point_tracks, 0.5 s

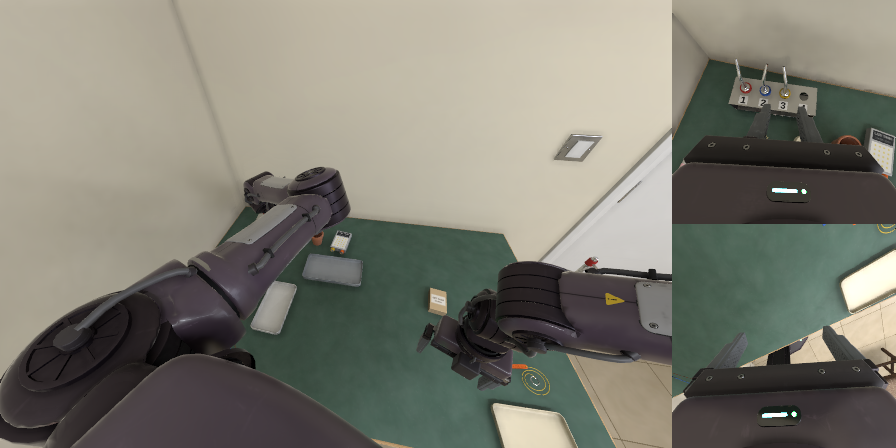R 233 285 457, 0 73 68, 84 37 -40, 110. L -228 -61 885, 1 5 100, 100 3 -1, 38. Base. Head 33 43. Camera 711, 0 -73 -68
0: (474.2, 341.0, 0.375)
1: (417.9, 344.1, 0.483)
2: (484.6, 383.9, 0.431)
10: (268.0, 203.2, 0.765)
11: (284.6, 207.6, 0.885)
12: (270.1, 207.3, 0.885)
base: (0.000, 0.000, 0.000)
head: (0.578, 0.750)

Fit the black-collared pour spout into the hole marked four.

0: (474.2, 341.2, 0.375)
1: (417.8, 344.2, 0.483)
2: (484.5, 384.0, 0.431)
10: (249.1, 216.7, 0.681)
11: (268.9, 228.6, 0.795)
12: (253.0, 224.1, 0.798)
head: (0.579, 0.753)
